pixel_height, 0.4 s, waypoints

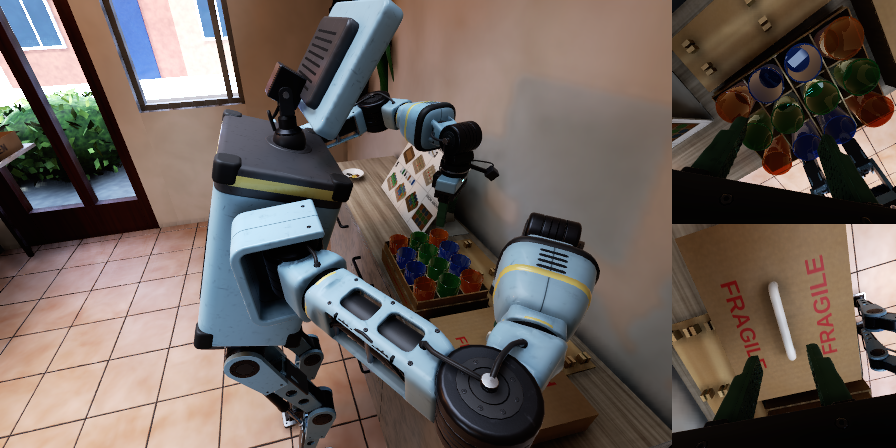R 329 525 418, 0 100 1, -99 0 -17, 45. L 277 467 727, 0 100 0, -56 -1 -83, 70. Base. Camera 689, -2 56 83, 100 3 0

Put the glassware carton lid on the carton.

R512322164 L451211222500501500500 B500500500
